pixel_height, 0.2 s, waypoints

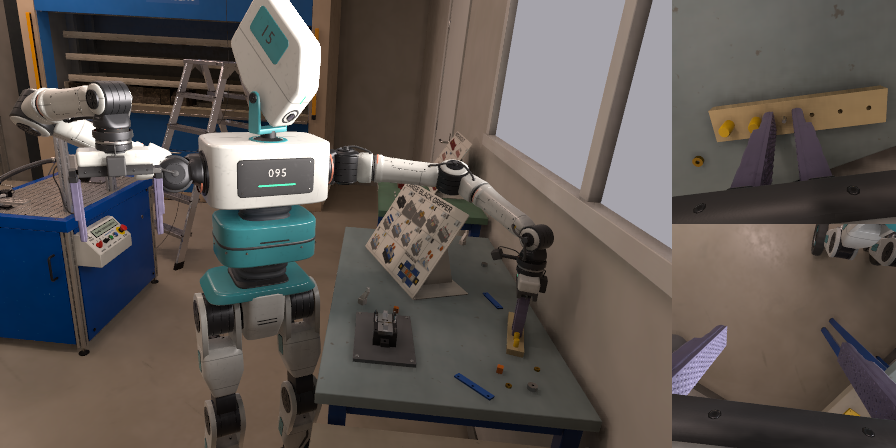R -410 354 887, 0 100 0, 90 0 43, 128. L 514 648 1074, 0 100 0, 33 0 94, 20. Base. Camera 678, 2 33 94, 100 -6 0

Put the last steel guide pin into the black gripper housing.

R122230325 L516328030500500500480 B500500500
